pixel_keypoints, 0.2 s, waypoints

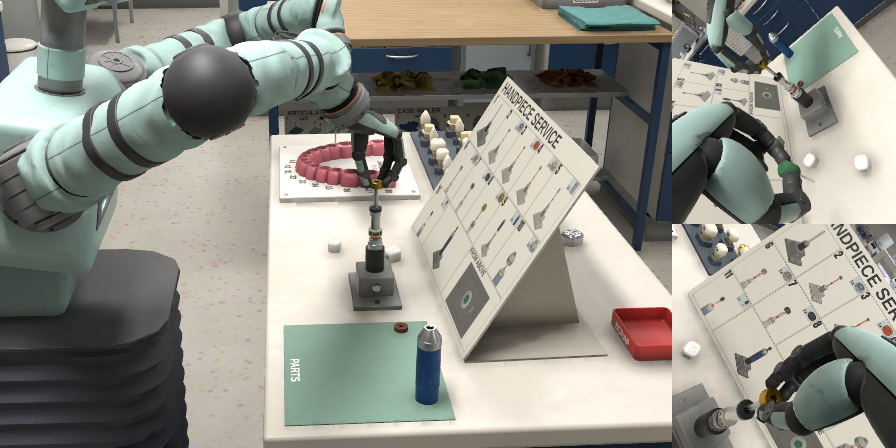R 56 -63 1290, 0 92 40, 90 -18 40, 11, tips 12 27 105, 20 51 105, 5 50 105. L 3 -152 1476, 1 92 40, -40 -37 84, 4, tips 15 -27 90, 16 -48 92, 5 -38 54. Base. Camera 642, 0 -91 -40

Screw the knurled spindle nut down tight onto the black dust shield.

R540320504532445506545441502t500515495i499494498m500493497 L500248500499356499503360501t500497499i500504498m500500500 B500500500
